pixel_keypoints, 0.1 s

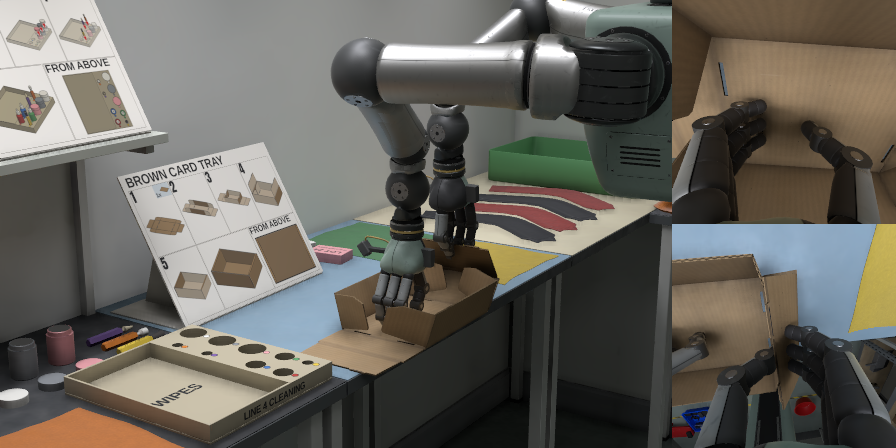R 219 47 1988, 7 94 33, 57 -31 76, 0, tips 0 -8 144, 23 9 147, 0 10 145, -23 10 146. L 123 165 1870, 0 97 22, 59 -18 79, 40, tips 0 29 144, 23 -28 147, 0 -28 146, -23 -28 147. Base. Camera 646, -1 -97 -25

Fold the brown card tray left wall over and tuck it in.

R609458498610548502615544500t500512494i500490496m500497499r500494498 L569546501578637502558649499t500507503i500500500m500500500r500500500
